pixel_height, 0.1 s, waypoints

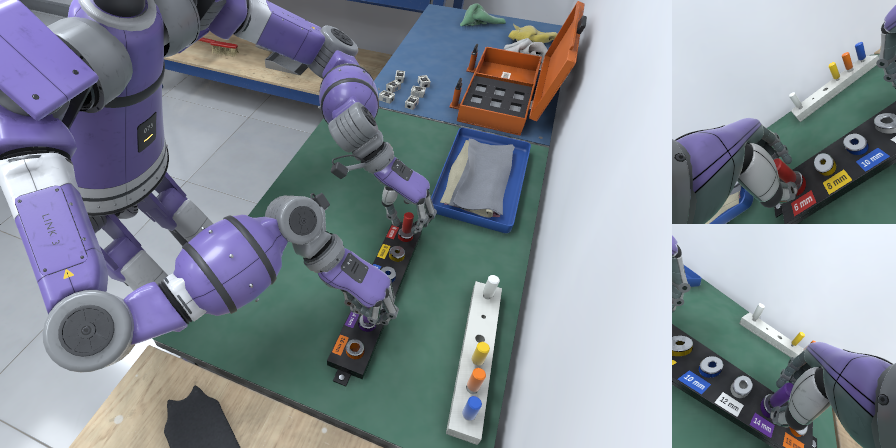R 52 670 429, 6 100 -3, 92 -7 -39, 27, tips 15 26 125, 24 68 126, 6 68 125, -10 40 64. L 140 672 633, 10 99 -5, -91 11 39, 26, tips 15 -27 124, 24 -67 125, 6 -68 125, -10 -40 62. Base. Camera 731, 0 73 68, 100 0 0

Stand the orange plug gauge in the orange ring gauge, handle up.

R366309061500500500507t500496500i500503500m500504500r500500502 L405222059500500501508t500504500i500496500m500496500r500500504 B500501500
